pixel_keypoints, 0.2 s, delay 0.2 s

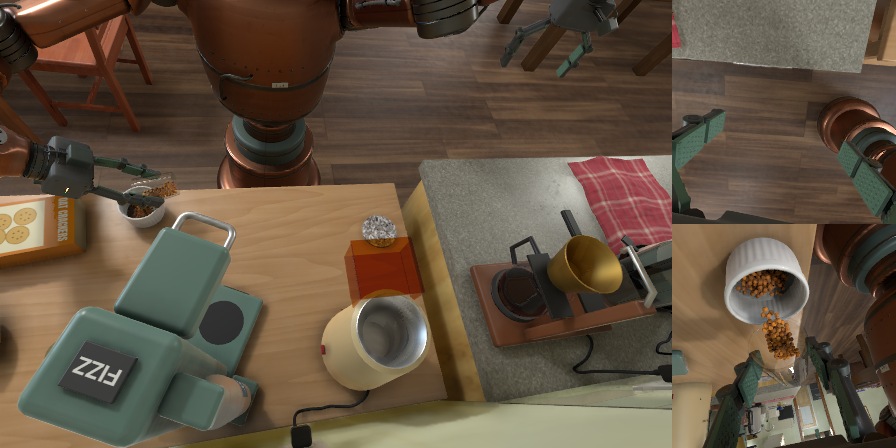R -405 -80 755, 58 15 80, -30 -87 38, 59. L 473 -375 837, -16 44 88, -99 -11 -13, 138. Camera 797, 16 -44 -88

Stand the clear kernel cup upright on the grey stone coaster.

R272408491324465511320424507 L730198500
